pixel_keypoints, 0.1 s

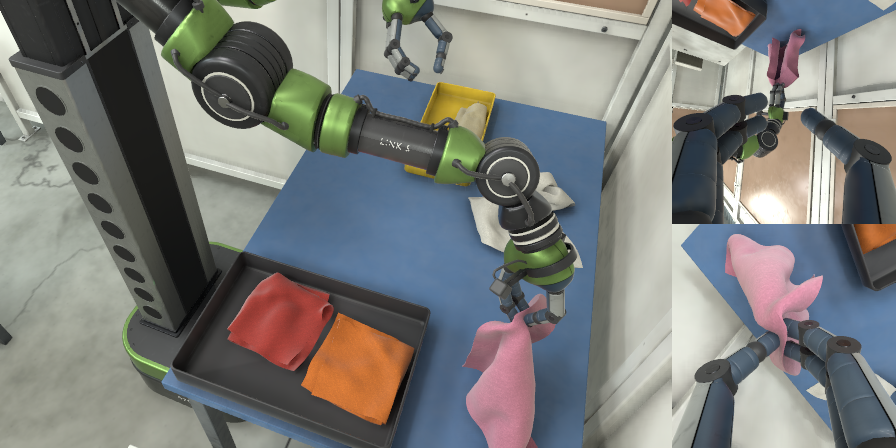R 270 127 774, 7 71 70, -67 -49 56, 0, tips 0 -11 146, 12 4 148, -12 4 147. L 151 -269 921, 24 97 -8, 96 -22 19, 30, tips 0 24 146, 12 -23 146, -12 -23 147. Base. Camera 892, 0 -66 -75

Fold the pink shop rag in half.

R702545494694635493679620497t500525486i500480489m500482490 L569164497602258497572265496t500500500i500500500m500500500 B500500500
